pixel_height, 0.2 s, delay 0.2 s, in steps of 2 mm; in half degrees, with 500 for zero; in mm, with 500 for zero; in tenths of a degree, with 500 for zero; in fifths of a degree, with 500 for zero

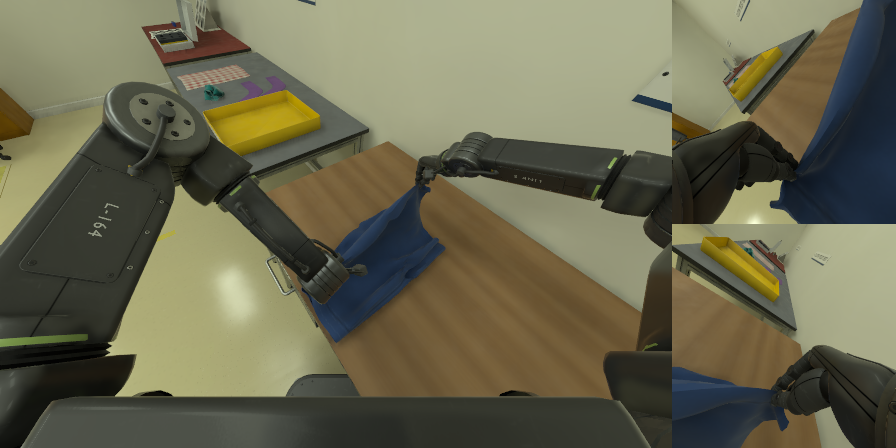R 248 443 500, -1 100 8, -19 -8 98, 0, tips 13 33 105, 19 43 106, 2 39 106, -10 38 102, -24 40 92. L -43 530 260, 0 100 0, 35 0 -94, 0, tips 12 -36 106, 21 -41 105, 5 -42 106, -8 -36 47, -18 -35 42. Base. Head 0 52. Camera 1442, 0 79 62, 100 0 0

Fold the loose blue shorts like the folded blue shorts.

R420182500500500500501t504534481i497481490m503490494r500500501l500500500 L319271456500500500500t505463480i492517492m498517489r500500500l500500500 B500500500 E500500
